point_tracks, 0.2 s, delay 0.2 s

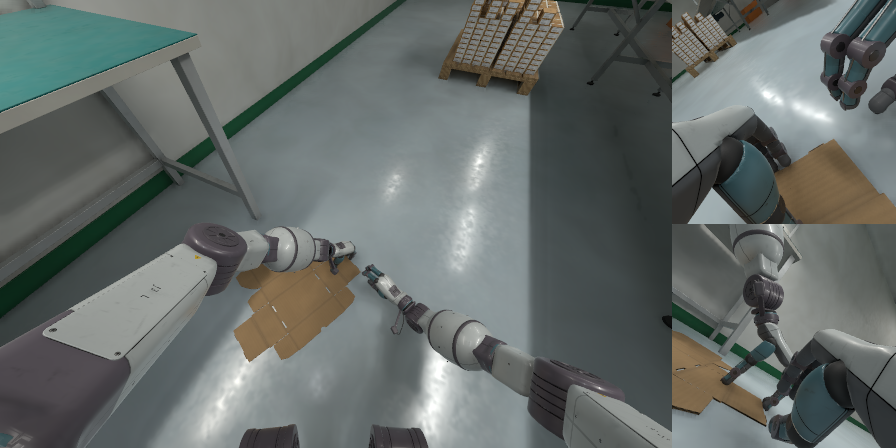R 144 235 981, -47 -13 87, -40 -85 -34, 32, tips 21 31 154, 30 84 155, 6 84 155. L 41 171 1073, 3 55 83, -77 55 -34, 85, tips 22 17 151, 30 -88 156, 6 -89 154. Base. Head 0 55. Camera 997, 0 -57 -82
0: (386.3, 287.0, 0.877)
1: (369.9, 281.3, 0.990)
2: (365.7, 272.1, 0.972)
3: (0.021, 0.031, 0.154)
4: (0.030, 0.084, 0.155)
5: (0.006, 0.084, 0.155)
10: (343.7, 247.2, 0.973)
11: (335.2, 265.5, 1.055)
12: (351.7, 252.3, 1.090)
13: (0.022, 0.017, 0.151)
14: (0.030, -0.088, 0.156)
15: (0.006, -0.089, 0.154)
base: (0.000, 0.000, 0.000)
head: (0.000, 0.961)

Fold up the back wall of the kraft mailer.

0: (386.2, 287.1, 0.877)
1: (369.9, 281.3, 0.991)
2: (365.7, 272.2, 0.973)
3: (0.022, 0.031, 0.153)
4: (0.029, 0.085, 0.155)
5: (0.006, 0.085, 0.155)
10: (342.5, 249.2, 0.976)
11: (336.1, 265.7, 1.064)
12: (349.7, 254.8, 1.091)
13: (0.017, 0.011, 0.152)
14: (0.030, -0.080, 0.154)
15: (0.005, -0.091, 0.155)
head: (0.000, 0.959)
